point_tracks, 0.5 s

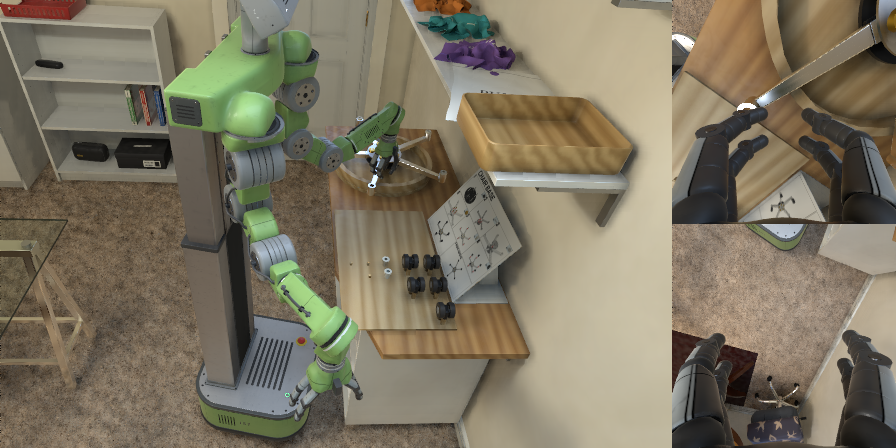R -22 396 1077, -7 75 65, 93 -19 33, 126, tips 18 -74 147, 18 74 147, -18 74 147, -18 -74 147. L 187 -208 1883, -7 75 66, 74 -41 53, 37, tips 19 27 147, 18 -26 146, -18 -26 146, -18 26 147. Base. Camera 1978, 7 -75 -65
0: (328.7, 368.2, 0.999)
1: (294.7, 407.7, 1.053)
2: (354.6, 387.6, 1.101)
3: (0.018, -0.074, 0.147)
4: (0.018, 0.074, 0.147)
5: (-0.018, 0.074, 0.147)
6: (-0.018, -0.074, 0.147)
10: (386.4, 144.9, 1.804)
11: (387.0, 168.2, 1.899)
12: (377.2, 173.2, 1.868)
13: (0.019, 0.027, 0.147)
14: (0.018, -0.026, 0.146)
15: (-0.018, -0.026, 0.146)
16: (-0.018, 0.026, 0.147)
base: (0.000, 0.000, 0.000)

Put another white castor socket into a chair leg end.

0: (328.6, 367.9, 0.999)
1: (294.6, 407.6, 1.053)
2: (354.6, 387.5, 1.101)
10: (391.0, 168.7, 1.700)
11: (393.9, 196.1, 1.778)
12: (378.7, 194.1, 1.781)
13: (0.019, 0.027, 0.146)
